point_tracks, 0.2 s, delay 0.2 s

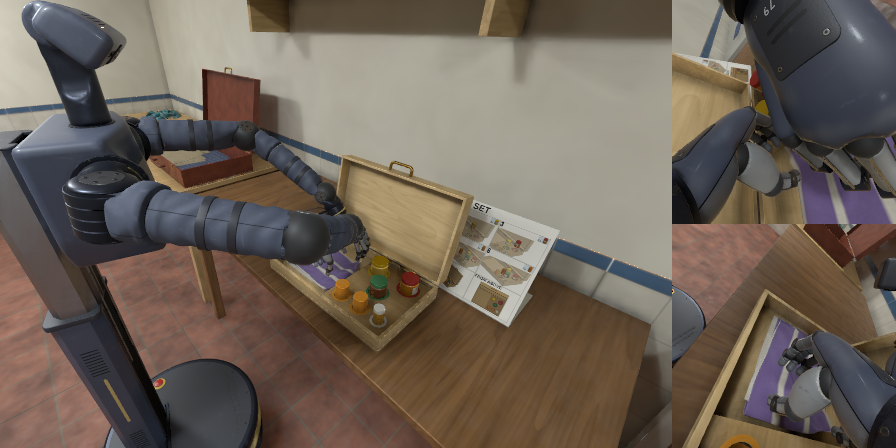R -42 137 1003, -2 86 51, -59 -42 69, 41, tips 15 19 124, 21 75 125, 4 75 125, -13 75 122, -28 77 109. L 51 100 1067, 7 79 61, -79 -33 52, 41, tips 14 -19 125, 21 -75 126, 4 -74 125, -13 -75 122, -28 -77 109. Base. Camera 708, 2 -86 -51
0: (321.7, 234.3, 0.941)
1: (327.3, 271.3, 0.982)
2: (316.5, 261.4, 1.024)
3: (0.015, 0.019, 0.124)
4: (0.021, 0.075, 0.125)
5: (0.004, 0.075, 0.125)
6: (-0.013, 0.075, 0.122)
7: (-0.028, 0.077, 0.109)
10: (348.8, 224.4, 0.994)
11: (343.0, 249.2, 1.082)
12: (357.7, 256.0, 1.051)
13: (0.014, -0.019, 0.125)
14: (0.021, -0.075, 0.126)
15: (0.004, -0.074, 0.125)
16: (-0.013, -0.075, 0.122)
17: (-0.028, -0.077, 0.109)
base: (0.000, 0.000, 0.000)

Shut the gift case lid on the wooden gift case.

0: (318.4, 217.1, 0.903)
1: (324.4, 256.4, 0.943)
2: (313.2, 246.6, 0.986)
3: (0.015, 0.018, 0.124)
6: (-0.013, 0.076, 0.122)
10: (351.7, 205.4, 0.969)
11: (345.3, 232.3, 1.057)
12: (360.8, 238.9, 1.025)
13: (0.015, -0.019, 0.124)
14: (0.021, -0.076, 0.126)
15: (0.004, -0.075, 0.125)
16: (-0.013, -0.076, 0.122)
